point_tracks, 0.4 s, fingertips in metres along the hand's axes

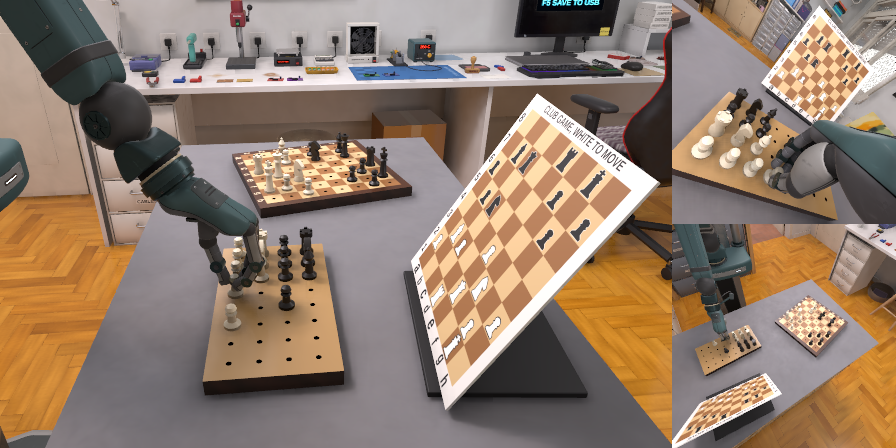R -134 67 683, 0 89 46, 98 10 -20, 6, tips 15 37 125, 24 58 126, 7 57 126. Camera 1274, 0 -89 -46
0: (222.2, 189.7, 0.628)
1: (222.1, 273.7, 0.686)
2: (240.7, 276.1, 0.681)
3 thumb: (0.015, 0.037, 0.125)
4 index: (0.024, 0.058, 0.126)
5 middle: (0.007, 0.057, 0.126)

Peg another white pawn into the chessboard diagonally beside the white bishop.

0: (220.6, 172.3, 0.620)
1: (222.7, 259.2, 0.677)
2: (237.4, 261.0, 0.673)
3 thumb: (0.015, 0.042, 0.123)
4 index: (0.023, 0.054, 0.125)
5 middle: (0.007, 0.055, 0.125)
